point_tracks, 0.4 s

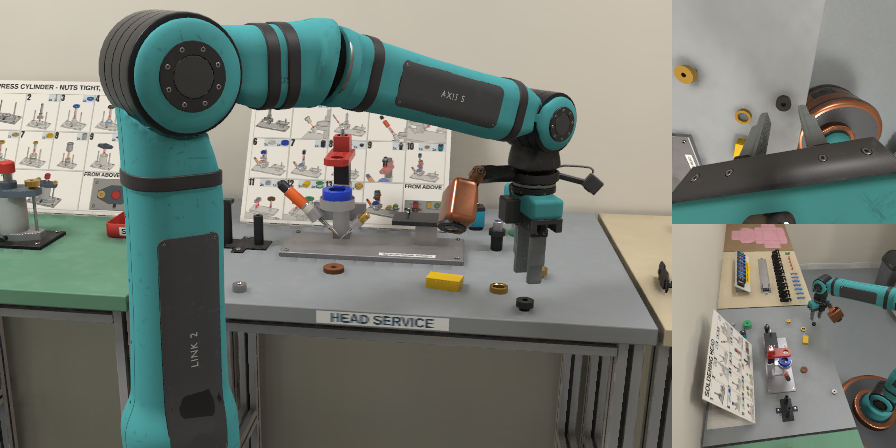R 284 68 1193, 0 96 28, 16 28 -95, 40. Camera 468, 0 -96 -28
0: (532.0, 190.3, 1.159)
1: (518.9, 262.2, 1.222)
2: (534.5, 275.7, 1.165)

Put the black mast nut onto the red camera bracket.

0: (529.2, 219.3, 1.173)
1: (516.3, 289.0, 1.235)
2: (531.6, 303.6, 1.179)
